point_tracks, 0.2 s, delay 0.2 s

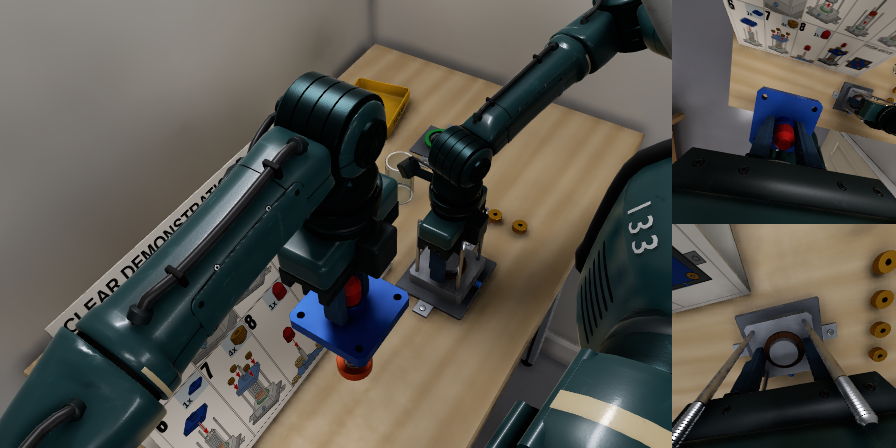R 165 52 932, 6 65 76, 57 -65 50, 52. L 10 68 588, 7 65 76, 55 -66 51, 27. Base. Camera 794, -6 -65 -76
0: (453.3, 204.1, 0.841)
1: (434.8, 275.4, 0.914)
2: (458.4, 242.3, 0.951)
10: (337.8, 210.7, 0.497)
11: (359.3, 278.0, 0.600)
12: (331.8, 314.3, 0.576)
base: (0.000, 0.000, 0.000)

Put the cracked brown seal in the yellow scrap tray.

0: (455.0, 189.4, 0.819)
1: (437.6, 261.2, 0.895)
2: (458.3, 232.4, 0.926)
10: (337.6, 209.8, 0.496)
11: (351.6, 287.4, 0.592)
12: (339.9, 302.8, 0.582)
